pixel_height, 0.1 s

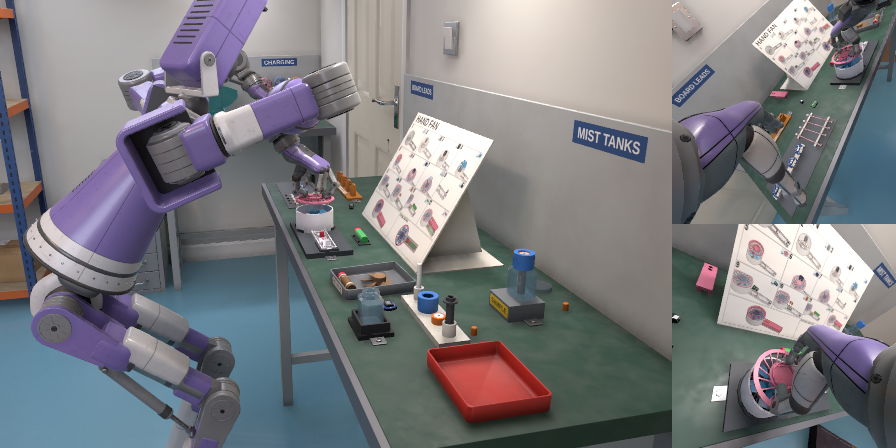R -55 397 1422, 0 100 0, 96 0 -29, 21, tips 16 21 107, 17 71 108, 6 45 62, -10 43 56. L -195 293 1786, 0 100 0, -93 0 36, 96, tips 15 12 123, 21 -106 124, 4 -106 125, -13 -107 122. Base. Camera 480, 0 31 95, 100 1 0

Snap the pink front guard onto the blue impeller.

R313204069500500500485t500506498i501493498m500500500r500500500 L269131187
